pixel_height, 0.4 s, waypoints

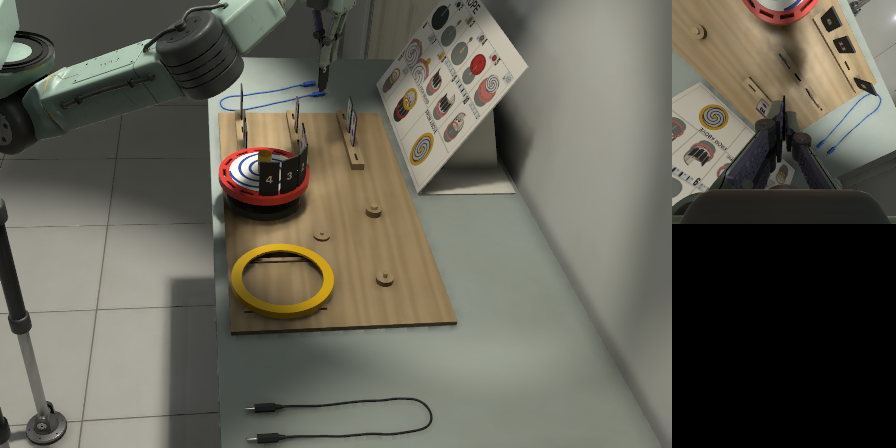R 34 612 1276, 2 100 0, -86 1 51, 2. Base. Camera 826, 5 61 79, 100 -9 0

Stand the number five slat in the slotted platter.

R290084206500577502498 B500500500
